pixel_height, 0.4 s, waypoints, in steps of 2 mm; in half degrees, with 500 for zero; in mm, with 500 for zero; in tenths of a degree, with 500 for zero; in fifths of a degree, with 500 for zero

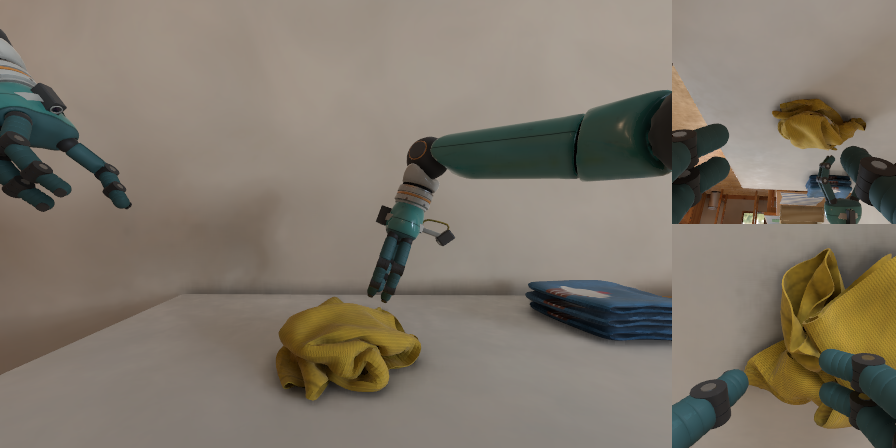R 76 108 463, -35 94 0, -15 -6 -99, 44, tips 0 -31 146, 12 30 146, -12 30 147. L -292 -34 317, 63 78 -2, 3 0 100, 70, tips 0 45 146, 12 -42 147, -12 -42 147. Base. Head 0 0. Camera 990, 0 0 100, 100 0 0

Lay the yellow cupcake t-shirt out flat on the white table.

R377312419500500500499t500500500i500500500m500500500 L086193512500500500501t500500500i500500500m500499500 B500500500
